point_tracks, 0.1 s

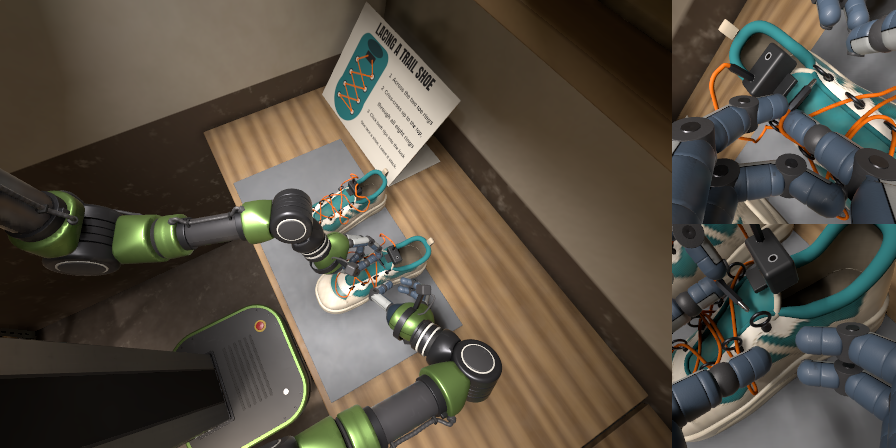R 131 130 693, -10 -46 88, 99 8 15, 14, tips 0 -16 130, 12 15 131, -12 15 131. L 83 69 696, 81 9 58, -30 91 29, 0, tips 0 8 145, 12 -6 145, -12 22 98. Base. Camera 800, 0 -41 -91
0: (410.5, 321.1, 0.587)
1: (386.4, 280.9, 0.691)
2: (401.2, 281.7, 0.696)
3: (0.000, -0.016, 0.130)
4: (0.012, 0.015, 0.131)
5: (-0.012, 0.015, 0.131)
10: (327.8, 252.4, 0.627)
11: (370.6, 258.0, 0.699)
12: (373.6, 250.1, 0.693)
13: (0.000, 0.008, 0.145)
14: (0.012, -0.006, 0.145)
15: (-0.012, 0.022, 0.098)
base: (0.000, 0.000, 0.000)

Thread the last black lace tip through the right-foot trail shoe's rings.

0: (413.4, 322.2, 0.592)
1: (385.9, 280.9, 0.691)
2: (400.1, 281.6, 0.699)
5: (-0.012, 0.014, 0.131)
10: (327.9, 255.6, 0.627)
11: (371.0, 257.5, 0.700)
12: (373.8, 249.8, 0.693)
14: (0.012, -0.004, 0.145)
15: (-0.012, 0.021, 0.098)
